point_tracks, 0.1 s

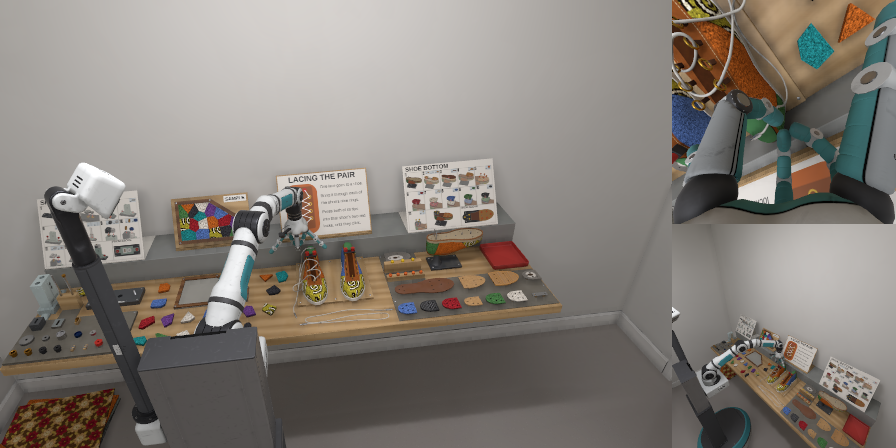R -163 100 1877, 5 85 52, -10 -51 85, 14, tips 0 -15 133, 113 -37 129, 9 12 132, -9 12 133, -113 -37 129. Base. Camera 1203, -5 -85 -53
0: (294.6, 222.4, 1.815)
1: (297.4, 248.4, 1.863)
2: (297.2, 244.0, 1.892)
3: (0.000, -0.015, 0.133)
4: (0.113, -0.037, 0.129)
5: (0.009, 0.012, 0.132)
6: (-0.009, 0.012, 0.133)
7: (-0.113, -0.037, 0.129)
base: (0.000, 0.000, 0.000)

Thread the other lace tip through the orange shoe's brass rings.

0: (294.7, 220.9, 1.808)
1: (297.2, 246.9, 1.857)
2: (297.6, 242.4, 1.886)
5: (0.009, 0.012, 0.133)
6: (-0.009, 0.013, 0.133)
7: (-0.113, -0.036, 0.129)
